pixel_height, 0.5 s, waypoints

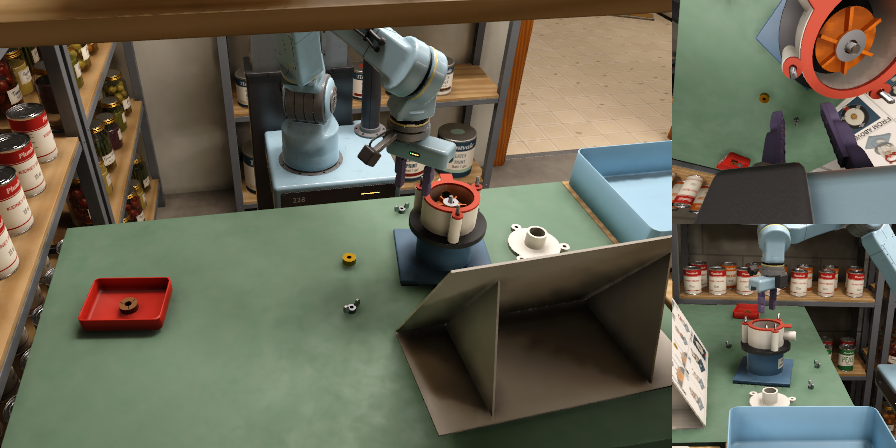R 117 551 842, -1 100 -1, 84 0 -54, 37. Base. Camera 721, 0 61 79, 100 -1 0

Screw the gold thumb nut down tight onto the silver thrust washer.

R342238047501522500500 B500500500
